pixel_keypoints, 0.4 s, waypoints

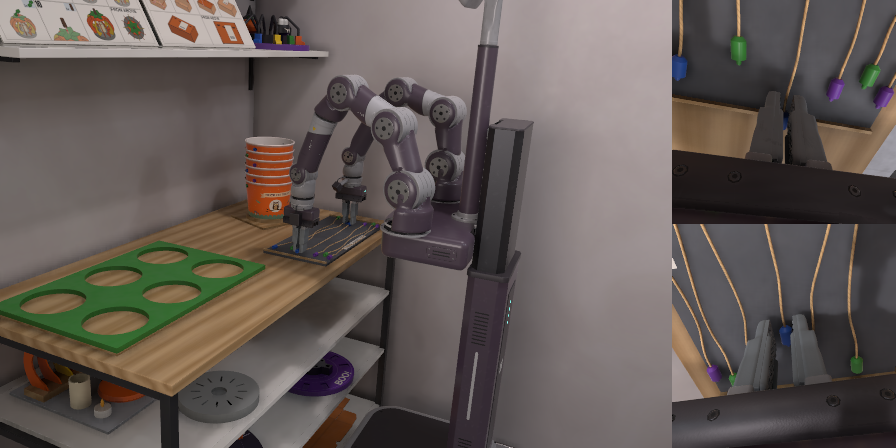R 46 -15 2125, -6 96 29, -91 -17 38, 18. L -106 69 1815, -6 96 29, 91 17 -38, 10. Base. Camera 628, 6 -96 -29

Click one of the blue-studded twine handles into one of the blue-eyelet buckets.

R514445501517497501507494501 L465475500467535501461532499 B500500500
